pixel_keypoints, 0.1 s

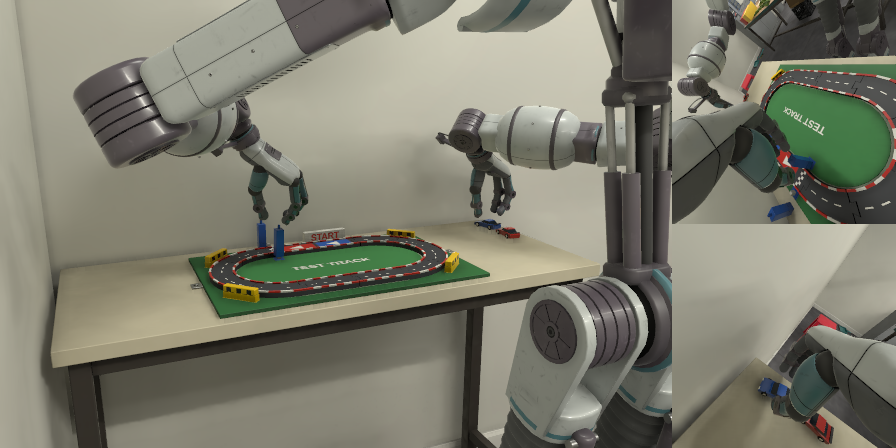R 404 -41 1646, -2 94 33, 85 -15 51, 45, tips 21 26 153, 30 91 155, 6 91 155. L -131 -23 1338, -10 82 56, -99 -10 -4, 29, tips 21 -33 153, 30 -82 154, 6 -83 154. Base. Camera 418, -1 -97 -25

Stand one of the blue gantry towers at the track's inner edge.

R654410500640479499659473502t500500500i500499500 L438406511424482498449483503t500500499i500500500m500500500 B500500500
